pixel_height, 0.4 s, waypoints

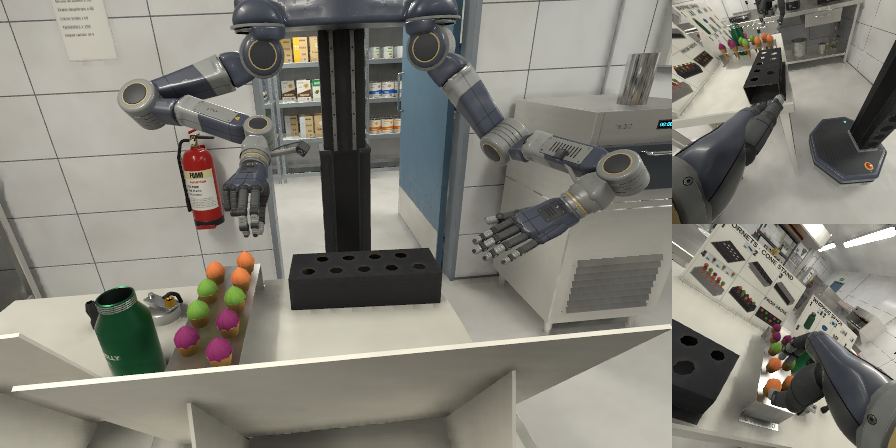R -171 288 650, -1 93 -37, -4 -37 -93, 48, tips 15 15 124, 24 78 125, 6 79 125, -10 41 66, -22 39 60. L 367 377 710, -17 89 43, 95 3 31, 28, tips 55 -104 74, 27 -141 100, 5 -154 102, -17 -145 97, -40 -123 85. Base. Camera 434, -2 40 92, 100 4 0

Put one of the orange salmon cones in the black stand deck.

R242229146502501500499t500500500i500500500m500500500r500500500l500500499 L510244057500500500501i500498497m500501500r500500500l500500500 B500500500
